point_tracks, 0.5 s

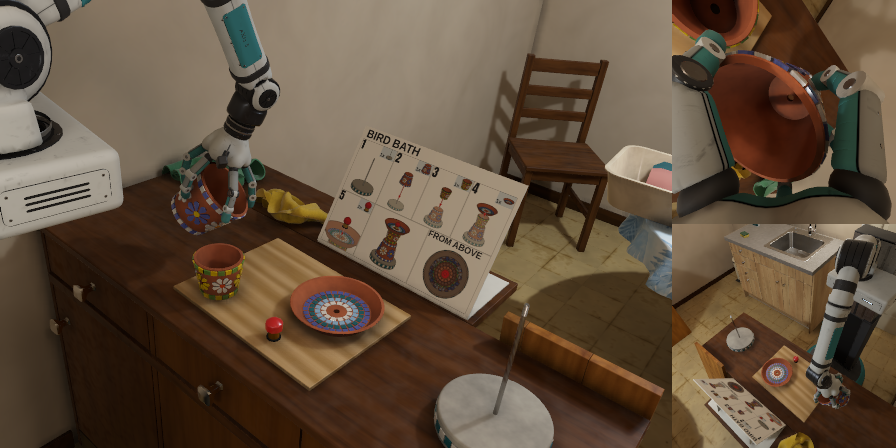R -275 -69 1319, -48 79 39, -51 -61 61, 125, tips 0 -95 141, 54 -14 147, 30 44 146, -36 52 146, -95 -28 140. Base. Camera 1591, 8 -86 -50
0: (229.4, 143.7, 1.273)
1: (219.8, 211.2, 1.275)
2: (193.5, 171.9, 1.363)
3: (0.000, -0.095, 0.141)
4: (0.054, -0.014, 0.147)
5: (0.030, 0.044, 0.146)
6: (-0.036, 0.052, 0.146)
7: (-0.095, -0.028, 0.140)
base: (0.000, 0.000, 0.000)

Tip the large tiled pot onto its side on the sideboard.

0: (218.4, 144.1, 1.274)
1: (196.4, 205.9, 1.288)
2: (168.4, 160.6, 1.334)
3: (0.000, -0.049, 0.148)
4: (0.010, -0.004, 0.131)
5: (0.002, 0.004, 0.126)
6: (-0.009, 0.008, 0.131)
7: (-0.050, -0.017, 0.150)
